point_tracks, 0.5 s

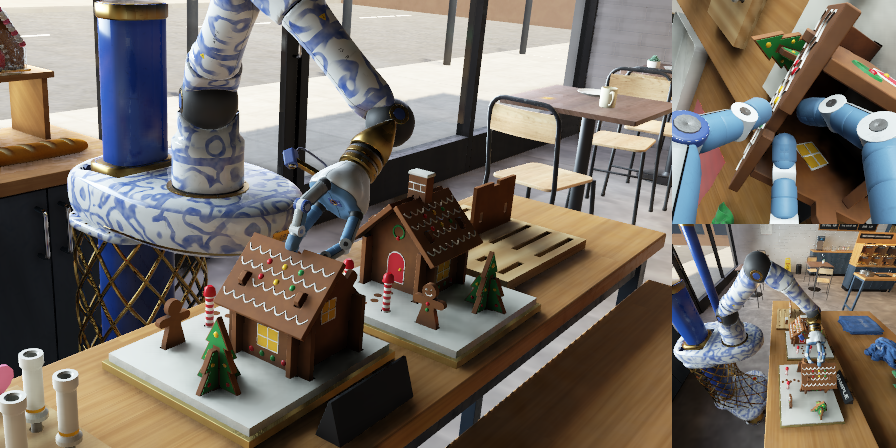R -50 36 1100, -52 75 -41, 33 62 71, 21, tips 0 -18 147, 16 10 146, -16 9 146. Base. Camera 573, 6 -94 -33
0: (343.9, 185.6, 1.149)
1: (293.2, 240.4, 1.085)
2: (304.1, 258.1, 1.114)
3: (0.000, -0.018, 0.147)
4: (0.016, 0.010, 0.146)
5: (-0.016, 0.009, 0.146)
base: (0.000, 0.000, 0.000)

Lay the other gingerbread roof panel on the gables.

0: (379.5, 124.1, 1.201)
1: (338.4, 175.7, 1.134)
2: (349.0, 196.6, 1.172)
3: (0.000, -0.023, 0.147)
4: (0.020, 0.012, 0.146)
5: (-0.020, 0.011, 0.146)
